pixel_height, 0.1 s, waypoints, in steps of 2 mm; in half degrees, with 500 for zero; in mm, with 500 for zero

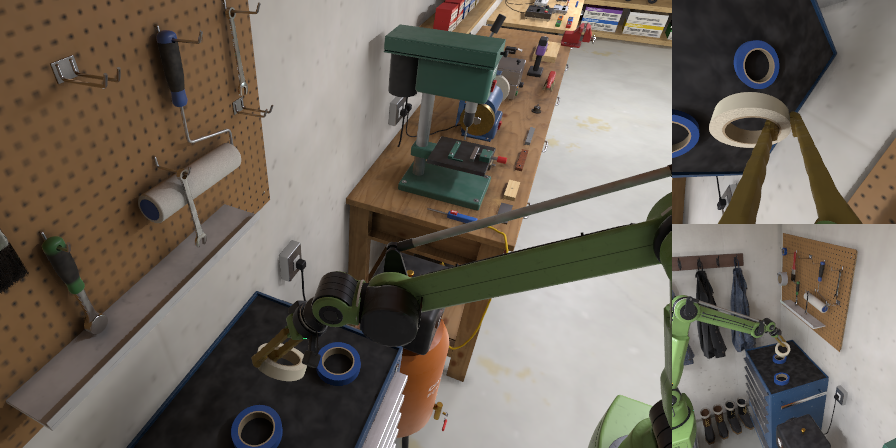R -150 844 580, -59 81 6, -75 -51 -42, 15. Camera 2001, 0 63 77, 100 0 0

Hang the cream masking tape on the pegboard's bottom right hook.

R269344590491514502485
